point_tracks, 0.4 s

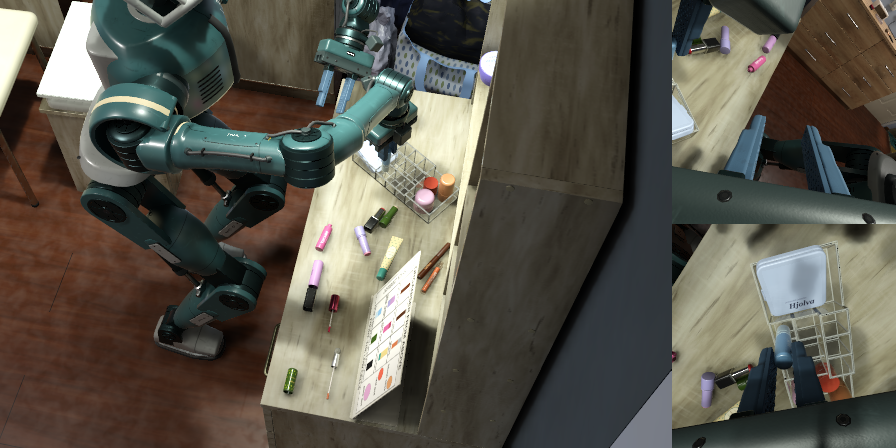R 106 -150 1978, -1 50 87, 72 -60 35, 16. L -10 -244 1967, -29 96 0, -87 -26 -41, 36. Base. Camera 1722, 1 -52 -86
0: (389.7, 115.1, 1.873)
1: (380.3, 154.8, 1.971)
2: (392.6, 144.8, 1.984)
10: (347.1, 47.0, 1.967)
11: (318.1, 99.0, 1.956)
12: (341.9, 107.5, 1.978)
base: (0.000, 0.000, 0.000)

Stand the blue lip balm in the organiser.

0: (389.5, 117.0, 1.879)
1: (382.9, 154.3, 1.979)
2: (389.7, 148.7, 1.986)
10: (347.2, 47.0, 1.967)
11: (318.3, 98.9, 1.955)
12: (342.0, 107.5, 1.978)
